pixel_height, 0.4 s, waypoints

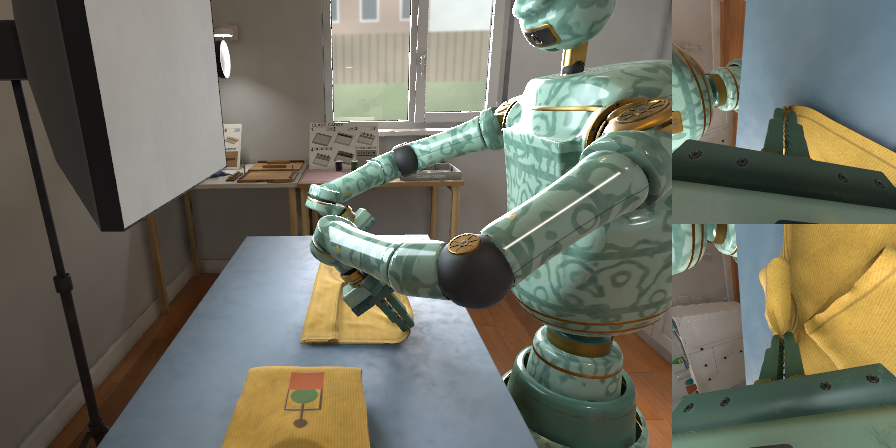R 102 416 1043, 68 74 -2, -71 64 -30, 4. L 120 420 715, 62 79 -2, -79 62 2, 4. Base. Camera 461, -1 30 95, 100 2 0

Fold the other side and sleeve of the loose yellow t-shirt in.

R377254046499500500496 L404321042500500500502 B500500500
